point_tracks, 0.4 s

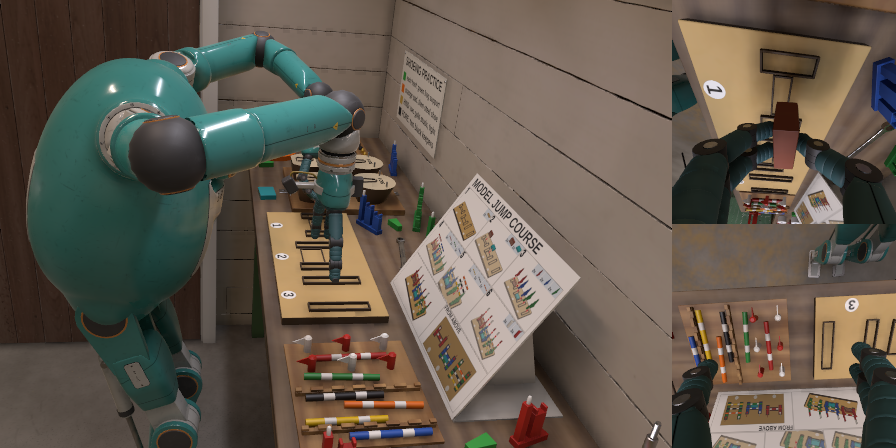R -13 45 1042, -9 90 42, -16 -43 89, 126, tips 0 -75 146, 12 74 147, -12 74 147. L -40 -74 1517, 0 100 5, 97 -1 24, 15, tips 0 17 145, 12 -15 146, -12 -15 146. Base. Camera 685, 9 -90 -42
0: (333.4, 183.2, 0.991)
1: (333.9, 271.6, 0.977)
2: (320.9, 230.3, 1.106)
3: (0.000, -0.075, 0.146)
4: (0.012, 0.074, 0.147)
5: (-0.012, 0.074, 0.147)
10: (318.5, 143.3, 1.511)
11: (325.8, 192.7, 1.521)
12: (311.8, 192.7, 1.513)
13: (0.000, 0.017, 0.145)
14: (0.012, -0.015, 0.146)
15: (-0.012, -0.015, 0.146)
base: (0.000, 0.000, 0.000)

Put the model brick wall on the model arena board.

0: (333.5, 183.2, 0.991)
1: (334.1, 271.6, 0.977)
2: (321.0, 230.3, 1.107)
10: (316.0, 157.5, 1.522)
11: (319.6, 206.5, 1.527)
12: (311.4, 206.4, 1.523)
13: (0.000, 0.006, 0.141)
14: (0.012, -0.007, 0.143)
15: (-0.012, -0.007, 0.143)
